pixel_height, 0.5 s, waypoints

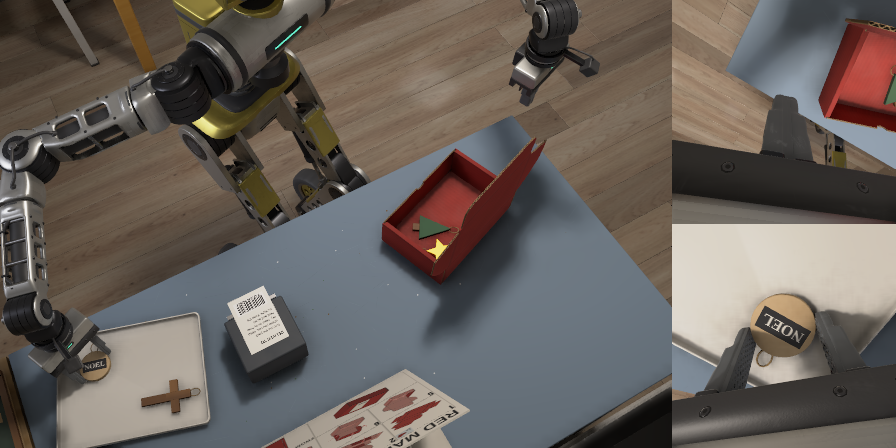R -511 1216 355, 17 98 -12, -57 0 -82, 58. L 335 1021 814, 0 100 1, -66 0 -75, 0. Base. Camera 1235, -3 88 47, 100 4 0

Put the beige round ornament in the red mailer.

R086358044500500500488 L526097213500500500501 B500500500
